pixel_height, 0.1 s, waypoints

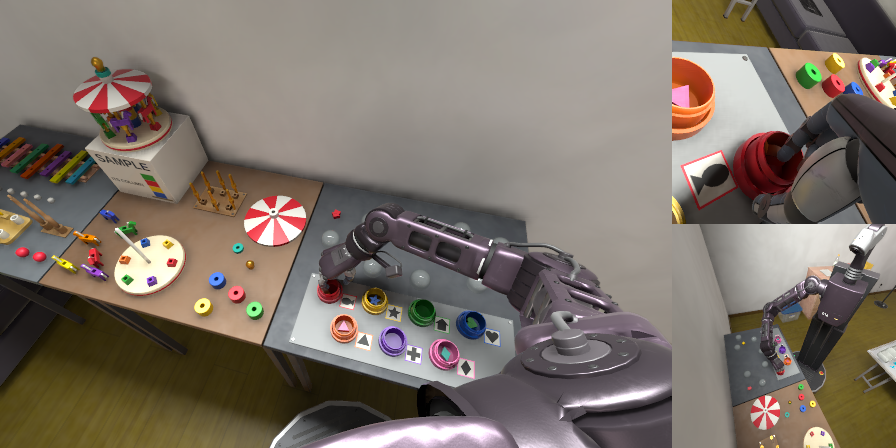R 0 643 300, 0 100 0, -96 0 -26, 19, tips 12 17 105, 12 61 105, 6 36 62, -9 34 56, -18 33 50. Base. Head -20 54. Camera 679, 0 81 58, 100 0 0

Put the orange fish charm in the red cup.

R339282033500500499501t500500500i500502500m500500500r500500500l500500500 B500500500 E505495
